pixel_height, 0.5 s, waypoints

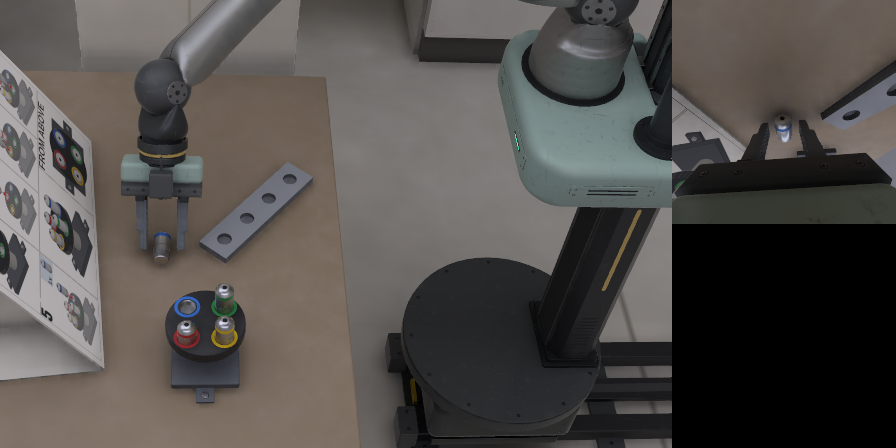R -133 1252 1024, 2 87 -49, 100 0 5, 42. Camera 1273, 7 76 65, 100 -9 0

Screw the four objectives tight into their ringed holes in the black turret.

R161240018500500500472
